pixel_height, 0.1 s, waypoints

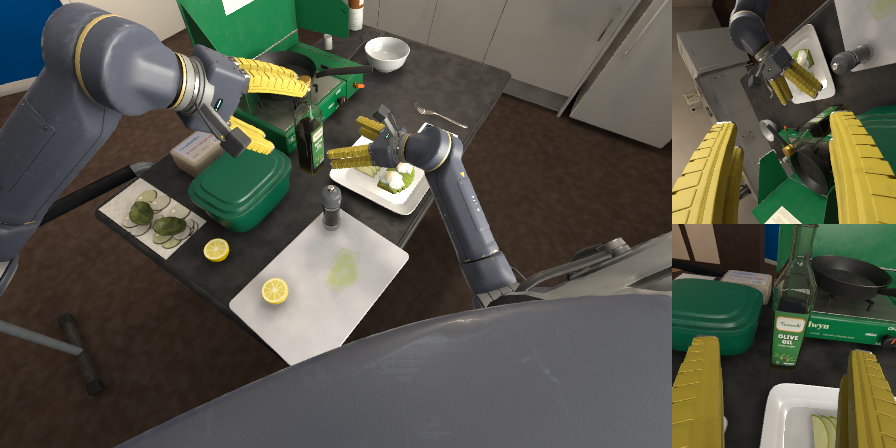R 21 564 616, -79 34 50, 54 0 84, 110. L -88 338 431, 59 65 49, -57 76 -33, 86. Camera 732, 0 84 55, 100 0 0

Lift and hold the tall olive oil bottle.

R344140169500501501500 L280114394500500500499
